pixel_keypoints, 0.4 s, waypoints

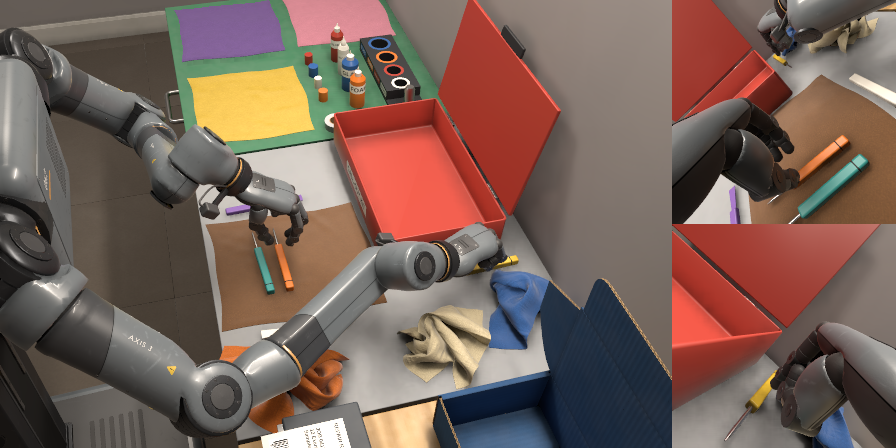R 250 64 1234, 39 43 82, 73 -68 0, 0, tips 24 44 81, 24 48 124, 6 44 75, -13 40 67. L -98 23 1241, 2 69 72, -99 13 -9, 18, tips 17 -29 123, 25 -64 125, 6 -64 124, -13 -40 67. Base. Camera 971, 1 -69 -72

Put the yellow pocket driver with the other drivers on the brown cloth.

R626510500t500500499i500499500m500500500r500500500 L432411498426488501451490496t500501500i500501500m500501500r500500499 B500500500
